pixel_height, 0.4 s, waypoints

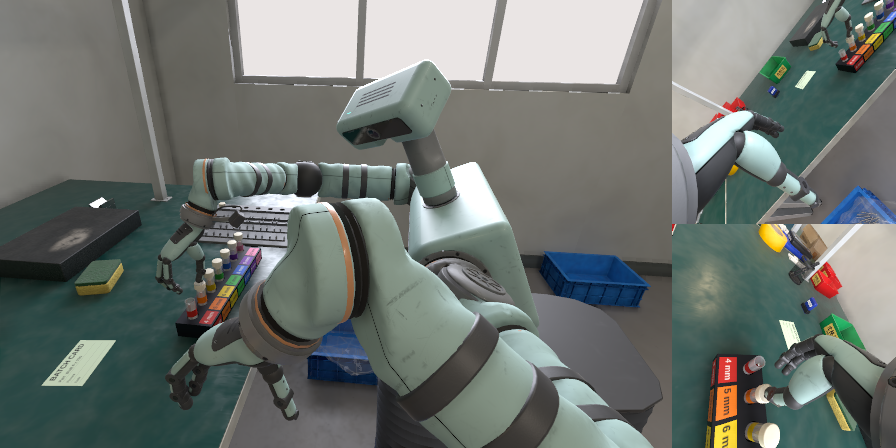R -275 406 570, 7 100 5, -78 8 -62, 27, tips 13 19 104, 20 59 105, 5 60 105. L -87 302 235, 0 100 0, 98 0 -20, 81, tips 13 10 103, 18 -89 104, 3 -90 105. Base. Camera 494, 1 44 90, 100 -1 0

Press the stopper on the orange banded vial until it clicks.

R186277098499500501501t500500500i500500500m500501500 L238399194 B500500500
